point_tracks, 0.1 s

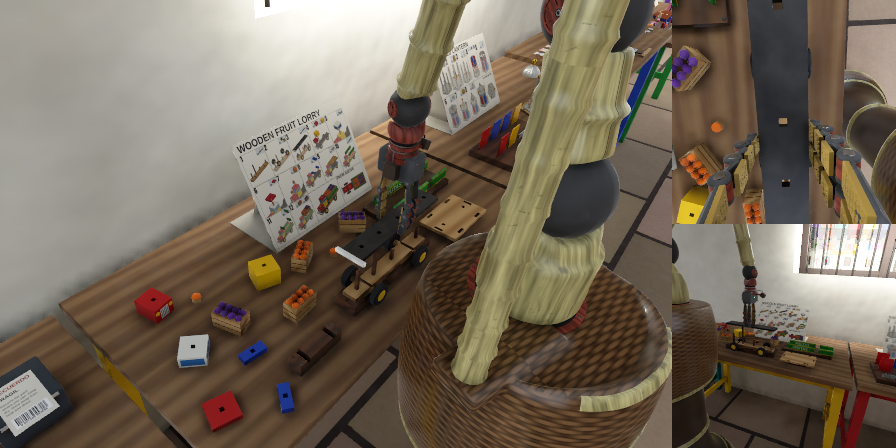R 134 -16 1134, -4 78 62, 76 43 -48, 55. Base. Camera 871, 4 -78 -62
0: (398.6, 172.7, 1.059)
1: (379.3, 209.6, 1.152)
2: (405.7, 223.1, 1.116)
base: (0.000, 0.000, 0.000)

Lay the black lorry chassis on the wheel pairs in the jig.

0: (398.4, 174.3, 1.061)
1: (380.7, 211.8, 1.152)
2: (403.6, 223.7, 1.120)
